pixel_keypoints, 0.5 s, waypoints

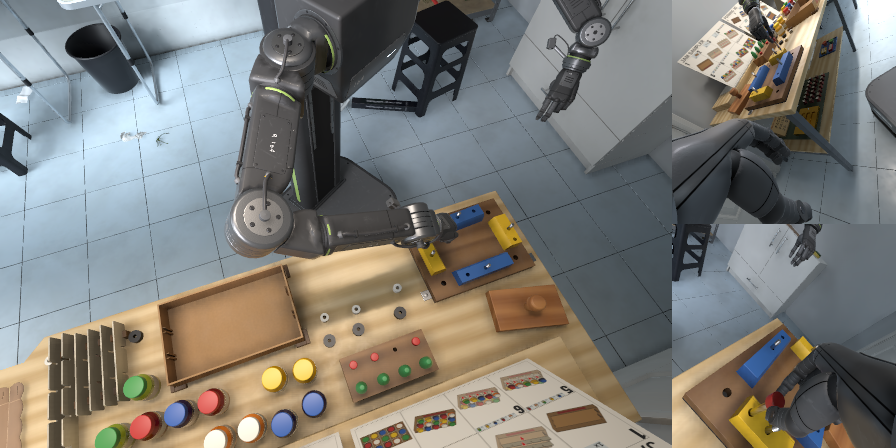R 229 28 846, 1 44 90, 88 -43 19, 6, tips 13 27 104, 13 51 105, 5 38 53, -8 36 47, -18 35 43. L 594 -327 1011, 2 44 90, 44 -81 39, 50, tips 13 -8 105, 20 -71 105, 5 -70 106, -8 -34 55, -18 -33 50. Base. Camera 845, -1 -44 -90

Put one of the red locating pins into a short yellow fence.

R607482503591519504597514502t501513496i502488496m500500500r500500500l500500500 L729277500708315502702343498t500500500i500500500m500500500r500500500l500500500 B500500500
